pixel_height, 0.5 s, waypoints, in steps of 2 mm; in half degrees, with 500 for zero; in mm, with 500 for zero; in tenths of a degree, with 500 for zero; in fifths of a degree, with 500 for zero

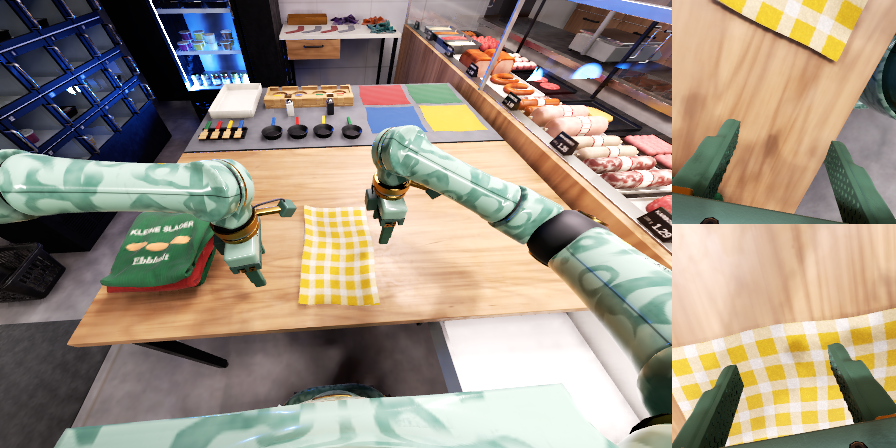R 108 429 332, 1 100 0, 7 0 -100, 66. L -159 418 223, 1 100 -2, 23 -2 -97, 66. Base. Head -4 52. Camera 1351, 0 78 62, 100 0 0

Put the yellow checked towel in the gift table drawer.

R368236430499509500500 L307237431501524500500 B500500500
